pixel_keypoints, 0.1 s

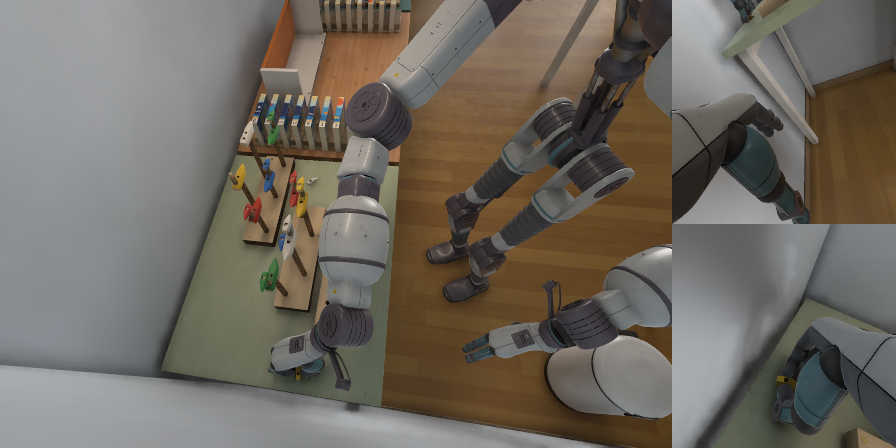R -94 360 801, 2 67 74, -100 -3 5, 4, tips 24 39 133, 27 71 135, 8 54 92. L 425 325 896, 8 46 89, 96 -28 6, 119, tips 21 14 152, 30 -130 154, 6 -130 154. Base. Camera 1627, -8 -46 -89

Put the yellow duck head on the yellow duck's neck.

R455691492463720493457720493t501505498i501496498m501500496 L672667500t500500500i500500500m500500500 B500500500
